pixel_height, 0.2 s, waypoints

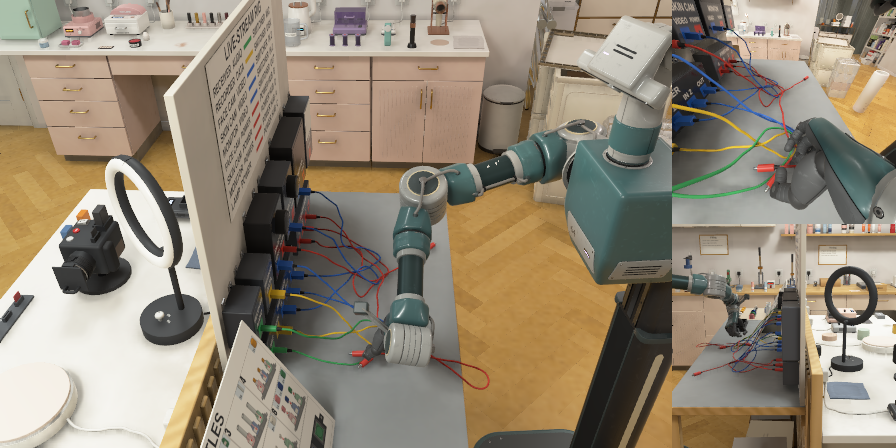R 46 925 857, -47 85 25, 46 0 89, 14, tips 17 27 106, 18 67 108, 7 43 74, -10 41 65, -21 39 59. Base. Camera 972, -2 58 81, 100 3 0

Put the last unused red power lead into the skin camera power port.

R361350019500511500501t500500500i499501499m500501500r500500500l500500500 B500500500
